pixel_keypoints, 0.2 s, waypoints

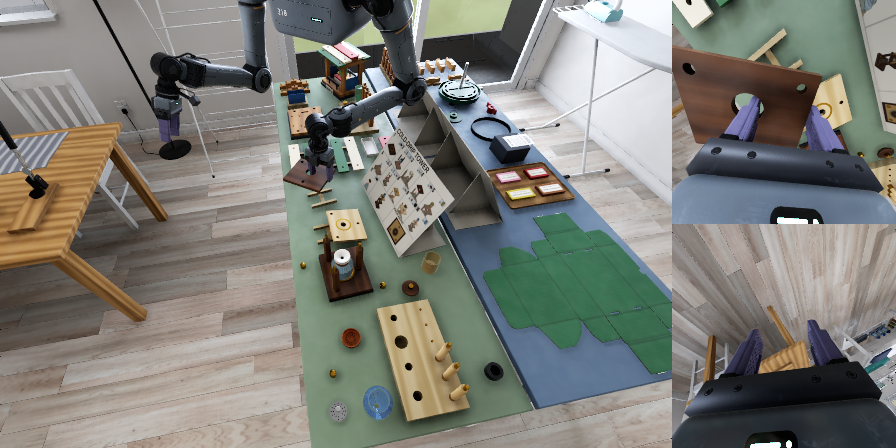R -556 -299 1038, -22 83 51, 4 53 -85, 64. L -55 -186 1171, 3 63 78, 89 33 -31, 63. Base. Camera 974, -3 -62 -78

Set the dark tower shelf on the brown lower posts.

R333310500 L483386458495427469476426453 B500500500
